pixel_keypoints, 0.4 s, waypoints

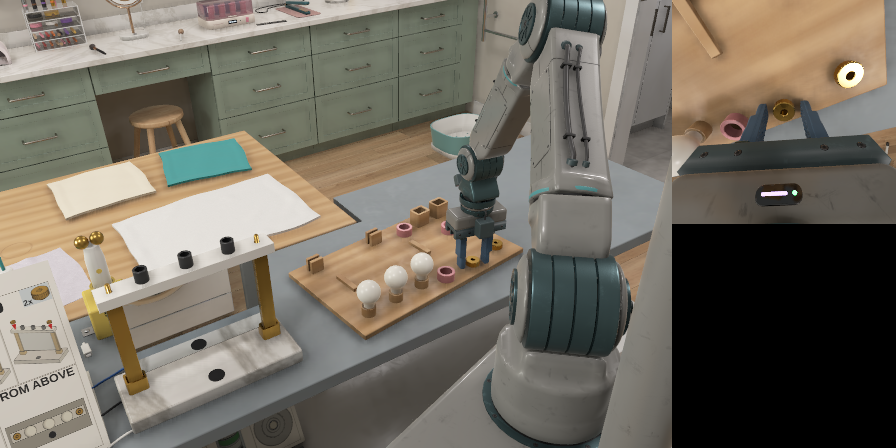R 284 73 1264, 5 86 51, 96 -19 22, 43. Camera 759, -5 -86 -51

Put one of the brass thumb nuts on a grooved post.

R639476500630553504640549496
